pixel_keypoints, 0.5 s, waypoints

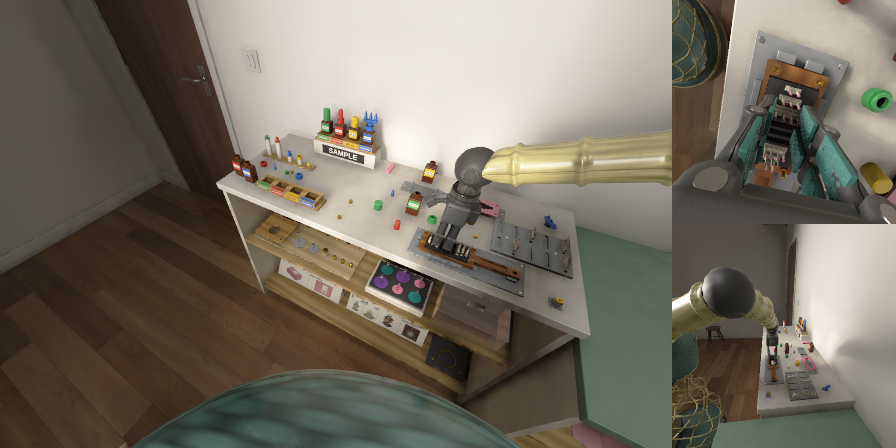R 305 39 719, 0 70 72, 49 -63 61, 27. Base. Head 10 45. Camera 592, 0 -70 -71

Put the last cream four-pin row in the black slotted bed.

R620474504605528508607514500 B500500501
